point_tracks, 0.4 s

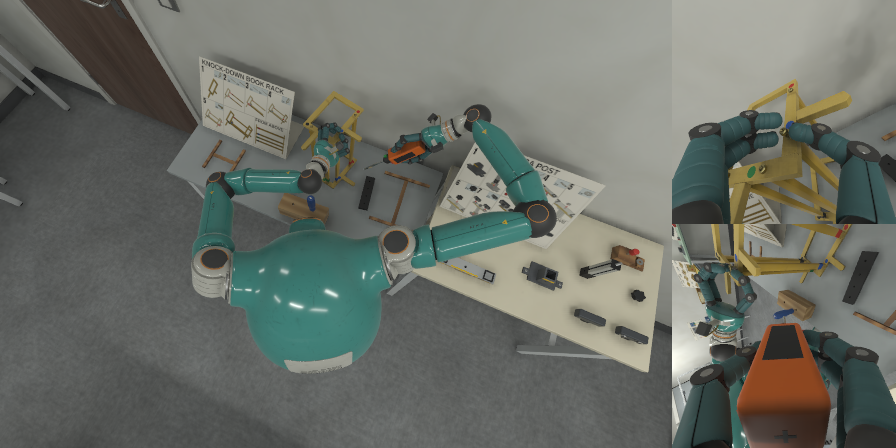R 198 -219 1033, -75 27 60, 66 29 69, 35, tips 0 -26 145, 12 26 146, -12 26 146. L 12 -303 1097, 38 -77 52, 67 61 42, 8, tips 0 13 130, 12 -10 130, -12 -13 131. Base. Camera 1295, 1 -33 -94
0: (435.6, 135.7, 0.960)
1: (394.5, 148.2, 1.014)
2: (403.9, 156.0, 1.052)
3: (0.000, -0.026, 0.145)
4: (0.012, 0.026, 0.146)
5: (-0.012, 0.026, 0.146)
10: (324.2, 154.8, 1.035)
11: (341.5, 133.5, 1.103)
12: (335.9, 127.4, 1.091)
13: (0.000, 0.013, 0.130)
14: (0.012, -0.010, 0.130)
15: (-0.012, -0.013, 0.131)
base: (0.000, 0.000, 0.000)

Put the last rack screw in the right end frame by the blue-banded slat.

0: (435.7, 135.6, 0.960)
1: (395.9, 149.1, 1.018)
2: (402.7, 154.8, 1.046)
3: (0.000, 0.006, 0.130)
4: (0.012, -0.002, 0.135)
5: (-0.012, 0.000, 0.136)
10: (323.8, 155.5, 1.033)
11: (341.5, 134.6, 1.101)
12: (335.0, 127.5, 1.088)
13: (0.000, 0.014, 0.130)
14: (0.012, -0.013, 0.130)
15: (-0.012, -0.015, 0.131)
